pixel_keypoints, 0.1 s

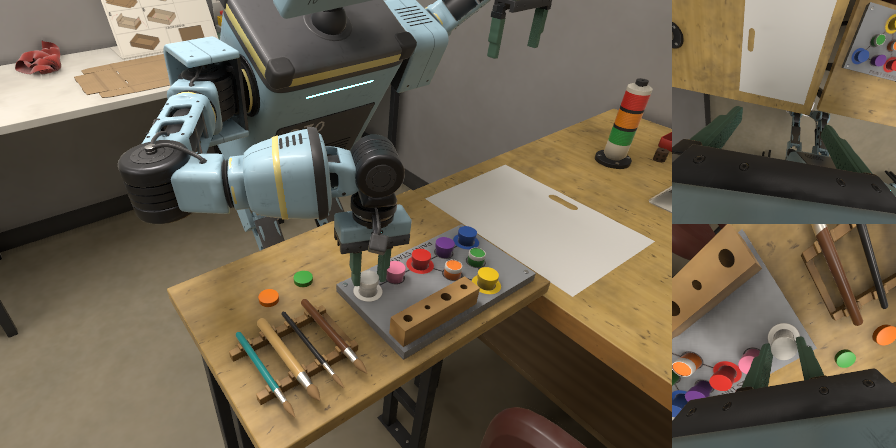R 55 86 818, -1 81 59, -97 14 -21, 34. L 354 -354 971, 0 80 59, -83 33 -45, 110. Base. Camera 610, 0 -80 -59

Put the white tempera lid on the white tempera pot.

R536490503537576499526578507 L690140500 B500500500
